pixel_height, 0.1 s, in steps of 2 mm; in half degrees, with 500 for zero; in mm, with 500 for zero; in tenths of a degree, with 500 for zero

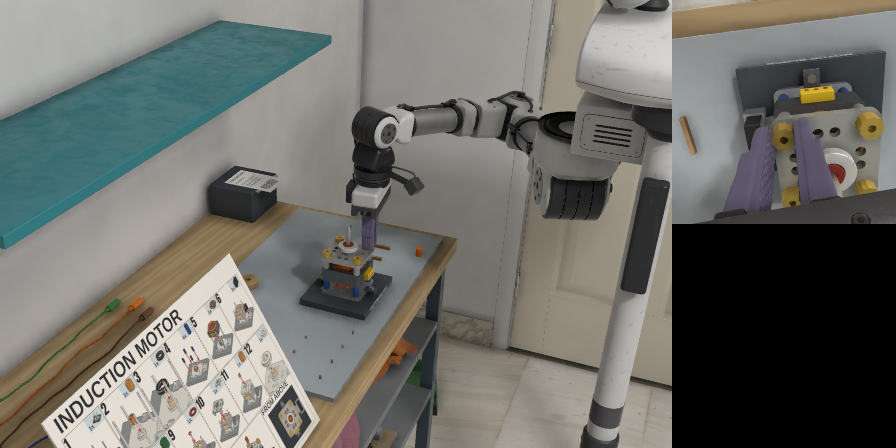R 80 794 1480, -1 100 0, -29 0 -96, 16. Base. Camera 1733, 1 46 89, 100 -2 0

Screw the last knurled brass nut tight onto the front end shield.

R368239470499561500493 B500500500
